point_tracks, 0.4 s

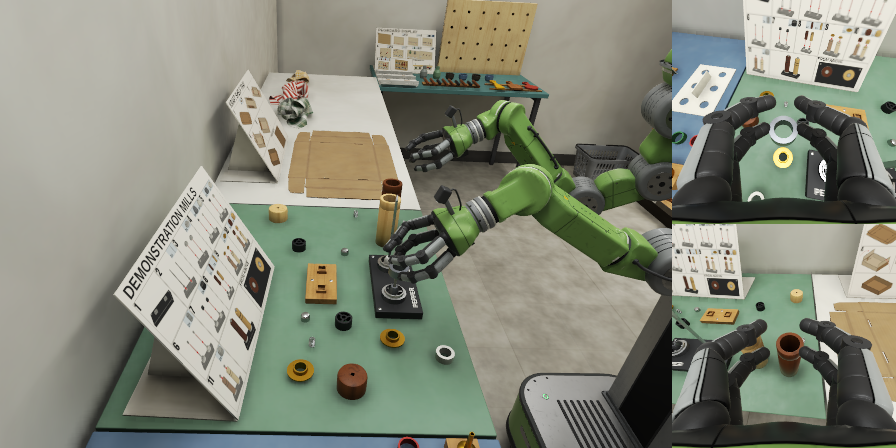R 208 -176 1190, -91 39 13, -10 -52 85, 35, tips 18 -26 147, 18 25 146, -18 26 147, -18 -26 147. L 110 64 809, -86 49 14, -16 -52 84, 19, tips 18 18 145, 18 -17 144, -18 -24 146, -18 23 146. Base. Camera 1480, 5 -85 -52
0: (457.1, 137.7, 1.175)
1: (416.6, 160.6, 1.167)
2: (411.4, 152.3, 1.213)
3: (0.018, -0.026, 0.147)
4: (0.018, 0.025, 0.146)
5: (-0.018, 0.026, 0.147)
6: (-0.018, -0.026, 0.147)
10: (456.4, 226.1, 0.792)
11: (393.3, 252.5, 0.825)
12: (399.2, 265.3, 0.793)
13: (0.018, 0.018, 0.145)
14: (0.018, -0.017, 0.144)
15: (-0.018, -0.024, 0.146)
16: (-0.018, 0.023, 0.146)
base: (0.000, 0.000, 0.000)

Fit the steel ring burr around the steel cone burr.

0: (457.3, 137.7, 1.175)
1: (416.7, 160.6, 1.167)
2: (411.5, 152.3, 1.213)
6: (-0.018, -0.025, 0.147)
10: (455.1, 182.6, 0.807)
11: (393.4, 204.9, 0.858)
12: (394.8, 215.2, 0.825)
15: (-0.018, -0.015, 0.144)
16: (-0.018, 0.014, 0.144)
